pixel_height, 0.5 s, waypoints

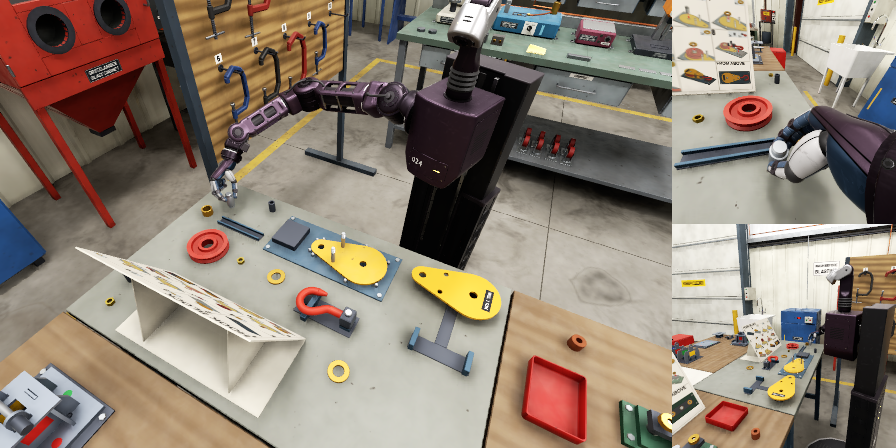R -327 724 834, 29 82 -50, -87 0 -50, 19, tips 12 20 104, 20 51 105, 5 52 106, -8 34 50, -18 33 45. Base. Camera 787, 1 71 71, 100 -2 0

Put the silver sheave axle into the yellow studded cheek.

R226193078500499500486t502517495i499493498m500493497r499501498l500501498 B500500500
